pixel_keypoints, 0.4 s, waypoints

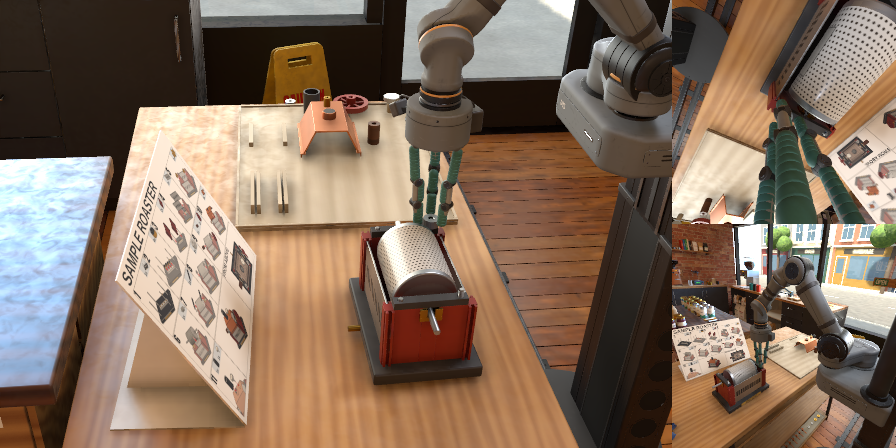R 156 -18 1340, -1 84 54, -14 53 -83, 29. Base. Camera 877, 2 -84 -54

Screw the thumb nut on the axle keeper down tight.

R598388501591473499594495502 B500500500
